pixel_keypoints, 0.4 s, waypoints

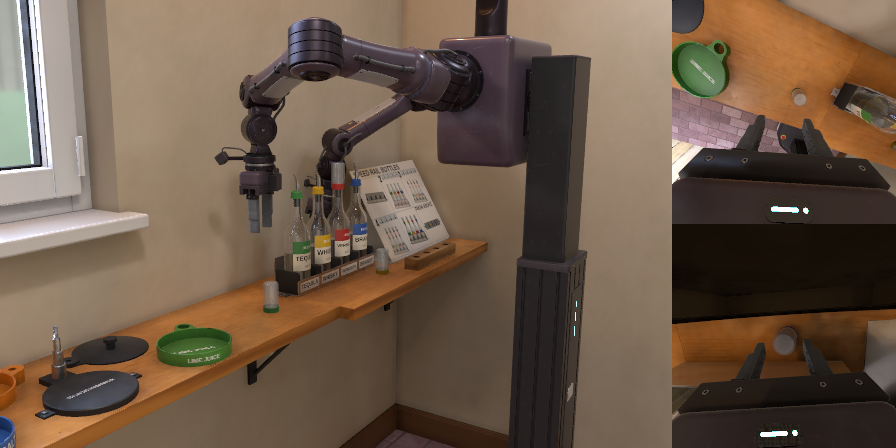R -55 44 1914, -21 96 18, 53 -5 84, 54. L -164 1 1463, 0 98 20, 31 -19 93, 54. Base. Camera 496, 0 -98 -19

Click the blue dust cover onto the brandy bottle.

R487470502 L423418500 B500500500
